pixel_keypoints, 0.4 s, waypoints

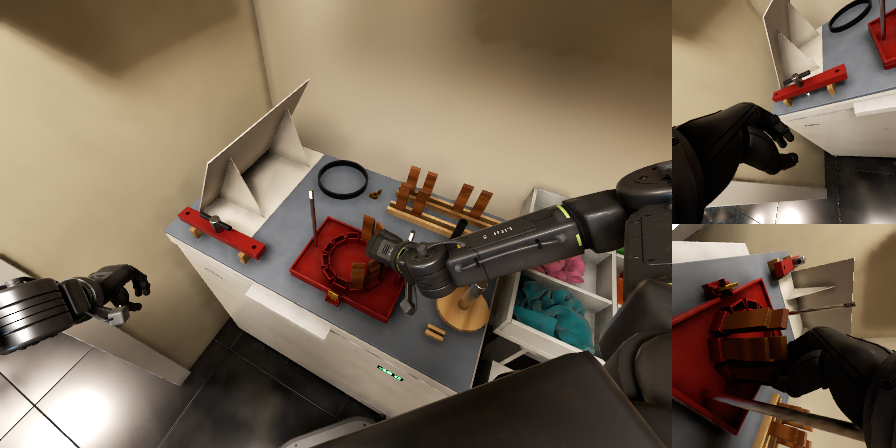R 108 68 684, 25 12 96, -87 -40 28, 9, tips 13 27 104, 20 48 106, 5 49 105, -9 36 47, -18 35 43. L -364 137 560, 0 61 79, 11 79 -60, 14, tips 12 -26 104, 20 -53 105, 6 -53 106, -9 -33 56, -18 -33 50. Base. Head -17 52. Camera 721, 0 -61 -79

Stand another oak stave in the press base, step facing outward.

R540546516550551515542545511t503514496i498492497m499494497r500499500l501499501 L263561500301624497306594503t500501501m500500500r500500500l500500500 B500500500 E501500
